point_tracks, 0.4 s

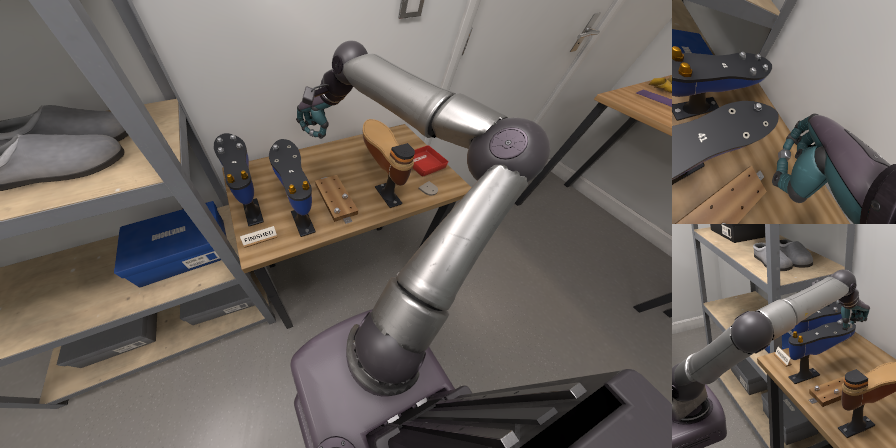R -66 -254 713, 0 61 79, -77 -51 39, 5, tips 18 33 106, 18 60 108, 7 45 63, -10 42 56, -22 41 51. Base. Camera 626, 0 -61 -79
0: (308.4, 91.8, 0.618)
1: (315.2, 136.4, 0.708)
2: (308.8, 133.2, 0.718)
3: (0.018, 0.033, 0.106)
4: (0.018, 0.060, 0.108)
5: (0.007, 0.045, 0.063)
6: (-0.010, 0.042, 0.056)
7: (-0.022, 0.041, 0.051)
base: (0.000, 0.000, 0.000)

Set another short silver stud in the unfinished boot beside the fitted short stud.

0: (280.6, 95.7, 0.636)
1: (290.1, 138.3, 0.727)
2: (285.4, 135.7, 0.735)
3: (0.018, 0.039, 0.103)
4: (0.019, 0.053, 0.104)
5: (0.007, 0.045, 0.062)
7: (-0.021, 0.041, 0.052)
